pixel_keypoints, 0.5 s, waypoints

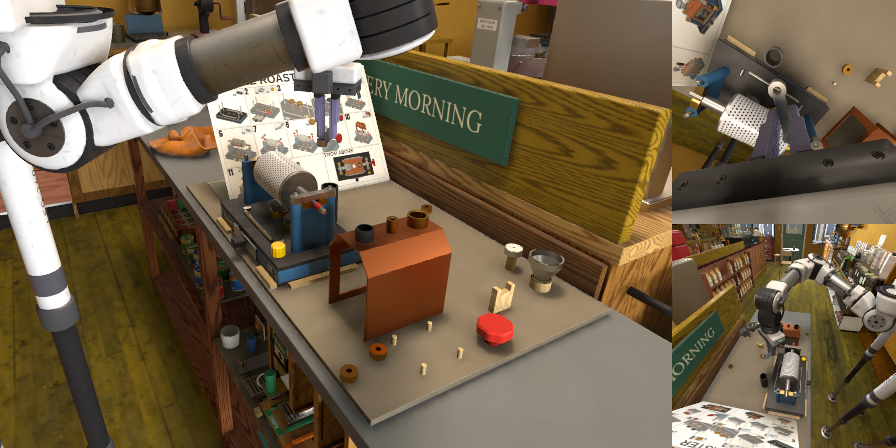R -17 -171 923, -2 89 46, 97 14 -22, 12. Base. Camera 494, 2 -89 -46

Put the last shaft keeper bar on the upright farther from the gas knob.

R431253555430348554435351548 B500500500
